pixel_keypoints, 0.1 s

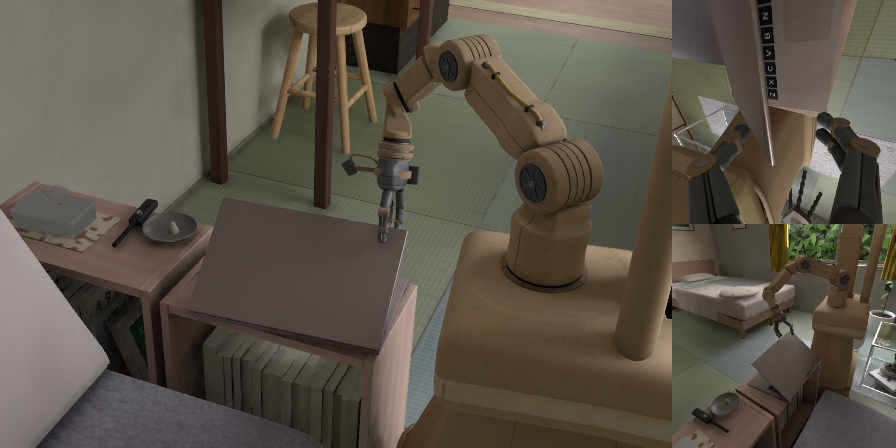R 88 12 1566, -8 98 18, 25 -15 96, 69, tips 0 -43 122, 10 40 123, -10 40 124. Camera 1066, 3 -85 -53

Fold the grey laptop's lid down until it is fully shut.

R556409502546522513557497513t500500500i500502500m500502500
